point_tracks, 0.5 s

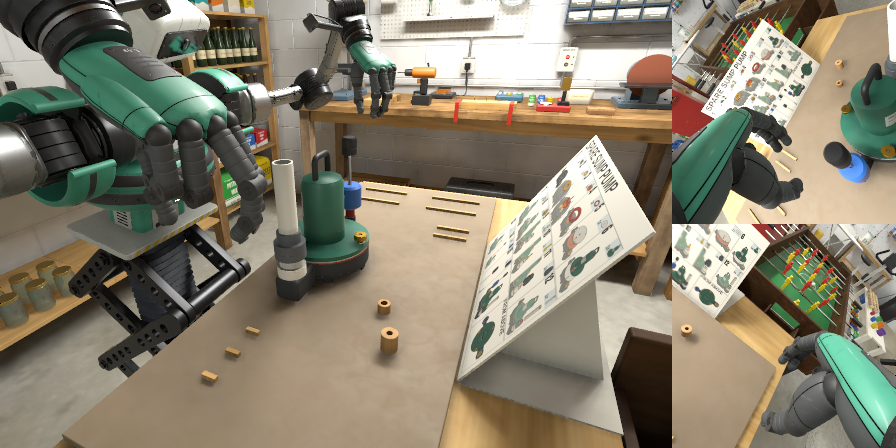R -110 -7 320, 3 90 43, 94 12 -32, 62, tips 15 8 125, 23 85 126, 7 86 126, -10 40 66, -21 39 60. L 70 -248 822, 2 90 43, -52 -36 78, 42, tips 15 -18 124, 23 -76 126, 6 -75 125, -10 -40 66, -21 -39 59. Base. Camera 1254, -3 -90 -43
0: (172.4, 59.3, 0.267)
1: (164.0, 209.5, 0.333)
2: (245.8, 220.8, 0.306)
3: (0.015, 0.008, 0.125)
4: (0.023, 0.085, 0.126)
5: (0.007, 0.086, 0.126)
6: (-0.010, 0.040, 0.066)
7: (-0.021, 0.039, 0.060)
10: (368.1, 47.0, 0.770)
11: (359.2, 106.5, 0.846)
12: (376.1, 110.1, 0.798)
13: (0.015, -0.018, 0.124)
14: (0.023, -0.076, 0.126)
15: (0.006, -0.075, 0.125)
16: (-0.010, -0.040, 0.066)
17: (-0.021, -0.039, 0.059)
base: (0.000, 0.000, 0.000)

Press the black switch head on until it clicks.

0: (172.9, 59.4, 0.268)
1: (164.3, 209.4, 0.333)
2: (246.2, 220.8, 0.307)
5: (0.007, 0.085, 0.125)
10: (408.6, 42.3, 0.819)
11: (393.6, 99.4, 0.889)
12: (417.9, 101.3, 0.854)
